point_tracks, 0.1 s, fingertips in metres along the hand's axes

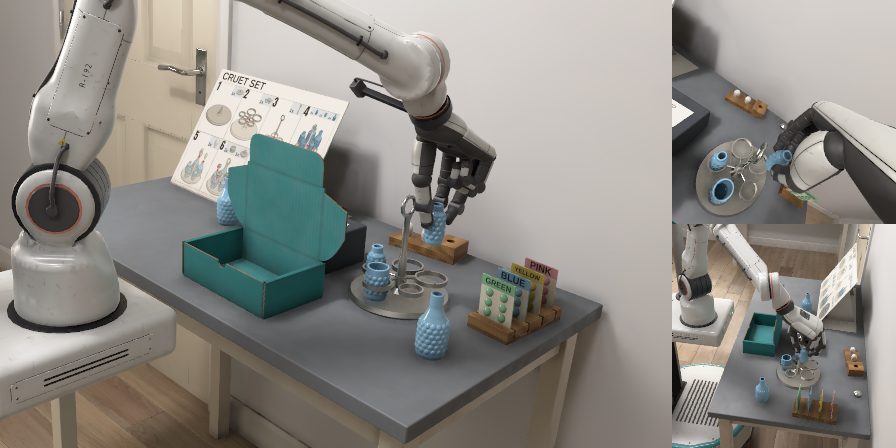R 167 -19 1305, -8 93 35, 68 -21 70, 22, tips 21 43 177, 34 85 178, 9 87 178, -14 61 79, -31 59 72. Base. Camera 1388, 8 -94 -35
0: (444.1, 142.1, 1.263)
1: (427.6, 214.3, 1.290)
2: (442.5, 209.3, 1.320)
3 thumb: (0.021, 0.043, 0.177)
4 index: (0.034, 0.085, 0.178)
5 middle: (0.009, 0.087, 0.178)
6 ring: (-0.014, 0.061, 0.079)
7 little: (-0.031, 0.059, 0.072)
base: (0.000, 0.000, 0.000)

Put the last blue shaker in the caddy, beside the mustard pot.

0: (430.3, 168.4, 1.255)
1: (417.0, 239.6, 1.287)
2: (426.3, 235.8, 1.307)
3 thumb: (0.022, 0.054, 0.174)
4 index: (0.033, 0.079, 0.177)
5 middle: (0.009, 0.083, 0.177)
